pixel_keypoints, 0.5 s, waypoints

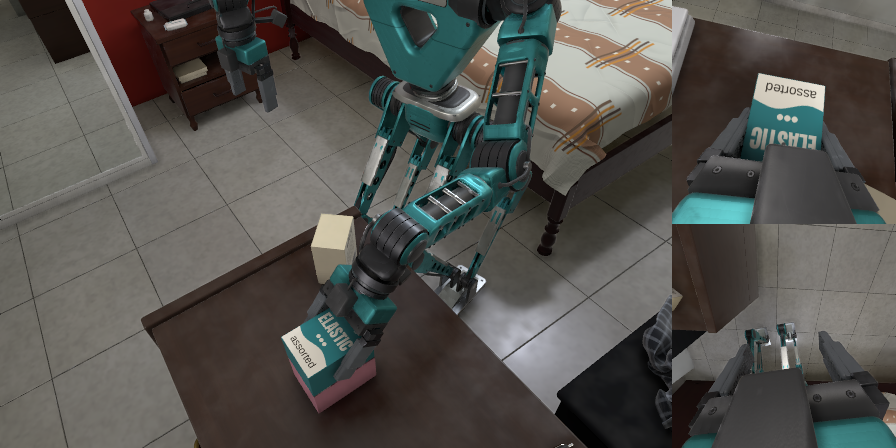R -168 -263 997, 10 67 73, -72 -46 52, 94. L -12 185 730, -47 80 37, -54 -59 61, 85. Camera 749, -10 -67 -73

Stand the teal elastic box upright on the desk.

L531585496476640497510714496
